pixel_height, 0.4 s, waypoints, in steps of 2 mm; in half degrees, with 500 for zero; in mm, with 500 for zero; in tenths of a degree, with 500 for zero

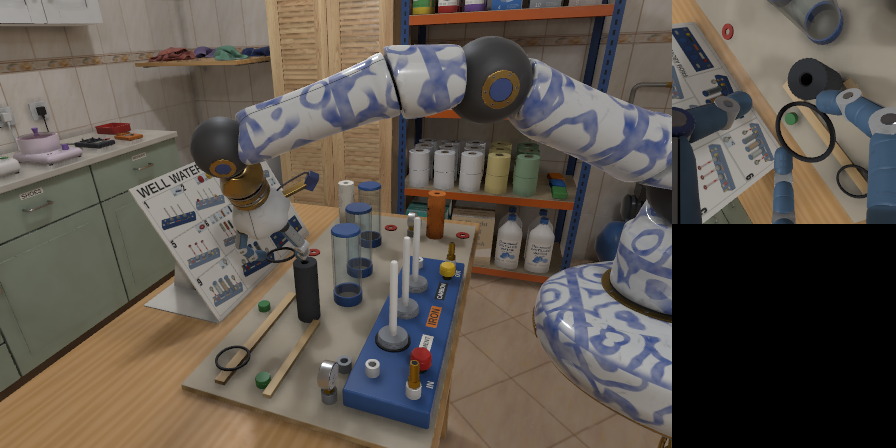R -108 328 655, 15 82 56, -8 57 -82, 60, tips 0 -38 146, 33 19 147, -34 19 147. Base. Camera 1308, -2 41 91, 100 4 0

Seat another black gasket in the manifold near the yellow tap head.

R326209515497525490499i500500500m501500500 B500500500
